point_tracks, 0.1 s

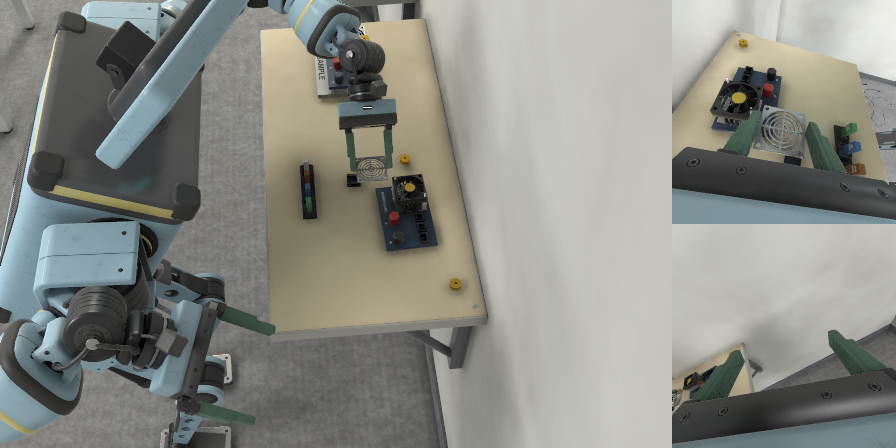R -104 190 1006, 87 35 35, -17 88 -45, 110. L 69 -118 1537, 8 100 0, -100 8 -3, 59. Base. Camera 1272, -3 -57 -82
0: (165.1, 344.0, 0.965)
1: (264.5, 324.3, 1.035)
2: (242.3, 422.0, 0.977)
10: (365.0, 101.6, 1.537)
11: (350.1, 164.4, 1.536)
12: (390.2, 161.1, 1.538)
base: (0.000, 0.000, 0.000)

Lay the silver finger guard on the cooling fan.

0: (164.9, 344.0, 0.965)
1: (264.4, 324.2, 1.035)
2: (242.2, 421.9, 0.977)
10: (371.5, 102.0, 1.523)
11: (360.4, 165.4, 1.522)
12: (395.6, 161.8, 1.525)
